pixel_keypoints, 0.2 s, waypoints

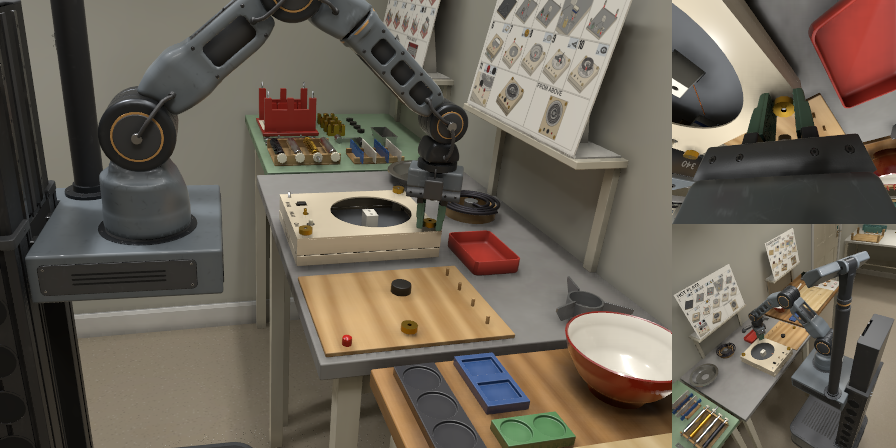R 174 -7 1116, -5 92 40, 97 13 -18, 24. Base. Camera 501, 5 -92 -40

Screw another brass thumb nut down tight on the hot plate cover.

R600401500588491502597495498 B500500500
